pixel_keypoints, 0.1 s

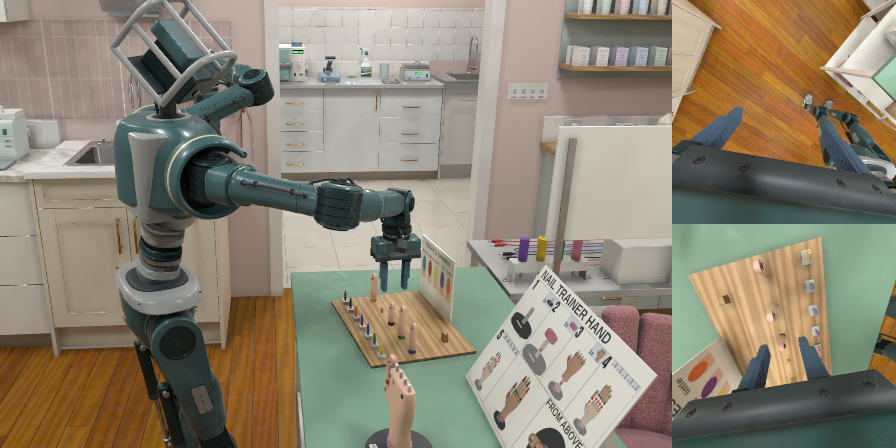R 139 146 1586, -1 94 34, -96 8 -26, 41. L -403 -305 2117, -1 94 34, 49 30 -82, 110. Base. Camera 801, 1 -94 -33

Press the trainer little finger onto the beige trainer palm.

R559524524567590523545594523 L372300500 B500500500
